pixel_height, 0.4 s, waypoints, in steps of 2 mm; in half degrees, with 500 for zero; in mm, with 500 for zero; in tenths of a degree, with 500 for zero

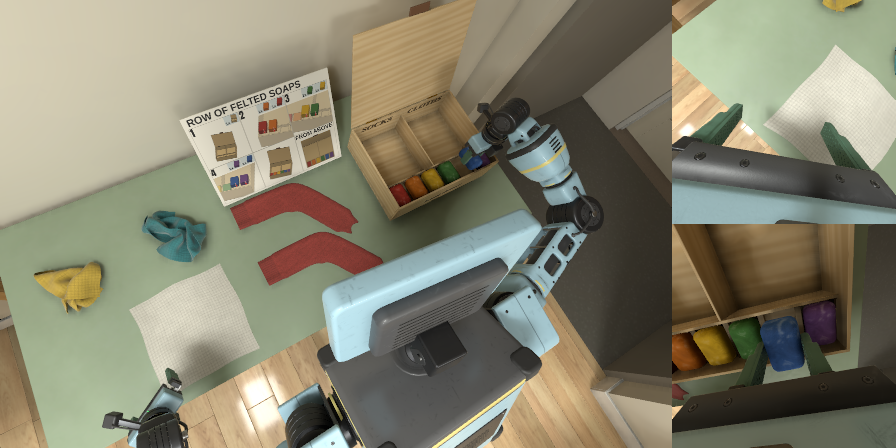R 518 911 522, 1 100 -1, 88 0 47, 46. L -336 930 -144, -44 86 26, 51 0 86, 110. Base. Camera 1868, 10 95 30, 99 -10 0

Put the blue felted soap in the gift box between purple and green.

R469158473500500500498 L152396469 B500500500
